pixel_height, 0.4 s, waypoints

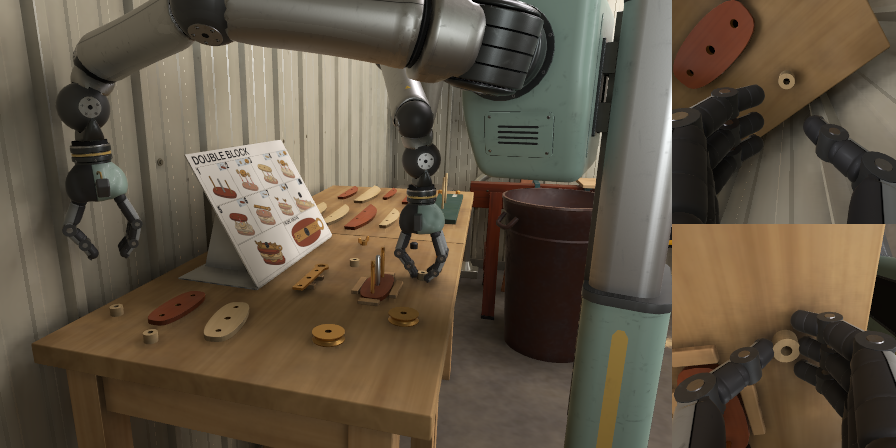R 179 342 956, 4 100 -2, 95 -4 -31, 17, tips 0 -16 144, 23 14 146, 0 18 147, -23 14 146. L -392 237 787, 3 100 2, -88 4 -47, 31, tips 0 25 145, 23 -24 146, 0 -24 146, -23 -24 146. Base. Camera 361, 0 24 97, 100 0 0

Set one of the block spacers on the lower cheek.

R421268024500500500485t500504498i500498500m500495498r500498500 L107246124500500500501t500500500i500500500m500500500r500500500 B500500500
